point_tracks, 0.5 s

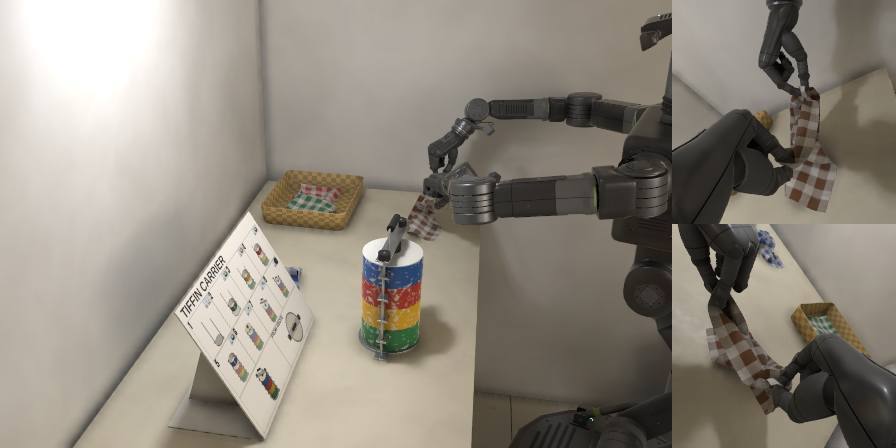R 313 -139 2153, -5 91 42, -92 11 -36, 0, tips 15 41 123, 16 55 124, 7 45 62, -10 43 56, -22 41 51. L 289 -56 2022, -10 68 73, 26 72 -64, 0, tips 11 -41 124, 18 -48 125, 6 -45 63, -10 -43 56, -22 -42 51. Base. Camera 954, 0 -90 -44
0: (444.5, 138.1, 2.102)
1: (442.8, 176.2, 2.156)
2: (437.0, 176.9, 2.149)
3: (0.015, 0.041, 0.123)
4: (0.016, 0.055, 0.124)
5: (0.007, 0.045, 0.062)
6: (-0.010, 0.043, 0.056)
7: (-0.022, 0.041, 0.051)
10: (447.3, 171.7, 1.935)
11: (439.5, 205.5, 2.016)
12: (437.0, 200.4, 2.029)
13: (0.011, -0.041, 0.124)
14: (0.018, -0.048, 0.125)
15: (0.006, -0.045, 0.063)
16: (-0.010, -0.043, 0.056)
17: (-0.022, -0.042, 0.051)
base: (0.000, 0.000, 0.000)

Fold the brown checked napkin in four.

0: (446.2, 127.1, 2.082)
1: (444.4, 166.0, 2.135)
2: (438.5, 166.5, 2.128)
3: (0.017, 0.056, 0.116)
4: (0.019, 0.040, 0.117)
10: (439.5, 155.4, 1.915)
11: (433.2, 191.7, 1.991)
12: (430.9, 187.0, 2.004)
13: (0.017, -0.062, 0.114)
14: (0.021, -0.027, 0.114)
16: (-0.011, -0.043, 0.056)
17: (-0.021, -0.041, 0.052)
